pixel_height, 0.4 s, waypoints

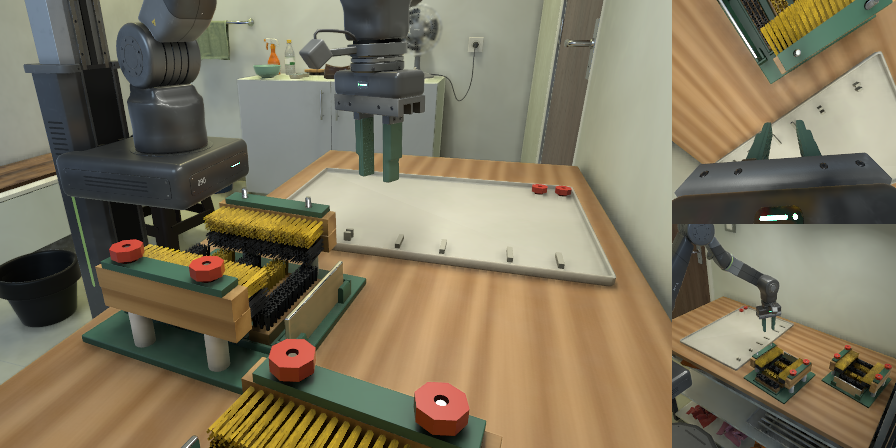R 53 162 578, 4 100 -1, -64 3 77, 34. Base. Camera 301, 0 38 92, 100 1 0

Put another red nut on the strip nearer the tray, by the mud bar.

R430168122498451499500
